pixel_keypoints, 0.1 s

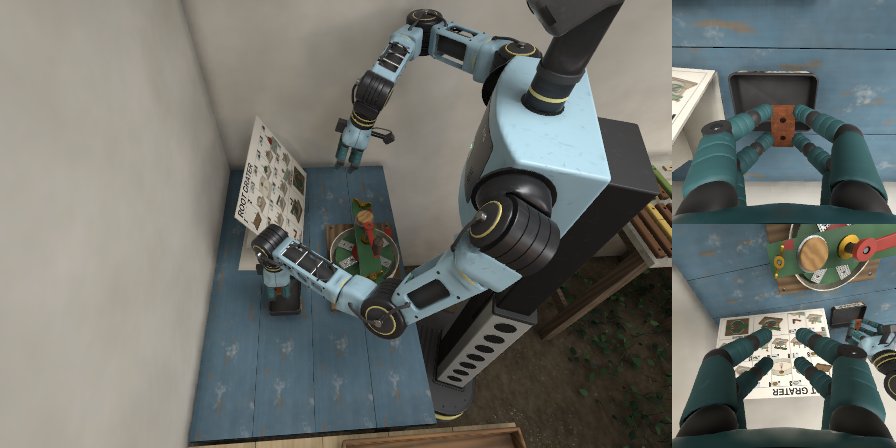R 23 -165 959, -28 57 78, -10 79 -61, 23, tips 18 -20 131, 19 20 131, -19 19 131, -19 -20 131. L -152 178 1000, -2 61 79, 7 79 -61, 19, tips 18 17 130, 19 -19 131, -19 -19 131, -19 17 130. Base. Camera 959, 2 -61 -79

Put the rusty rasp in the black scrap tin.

R524354497510399495509412500t501499500i500500500m500500500r500500500 L440561497445600502446588493t500482491i500532484m500531484r500471484 B499500501
